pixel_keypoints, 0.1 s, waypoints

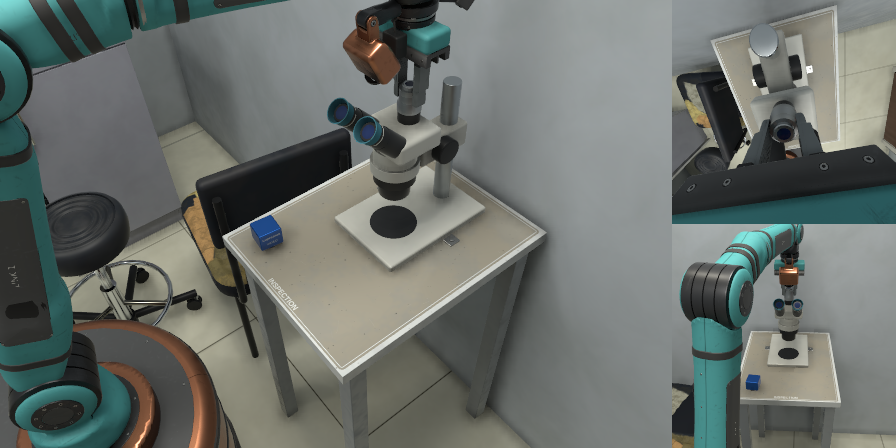R 117 -208 888, 5 70 71, 60 54 -59, 33. Camera 777, -5 -70 -71

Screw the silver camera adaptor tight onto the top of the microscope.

R575197502558293505586317498
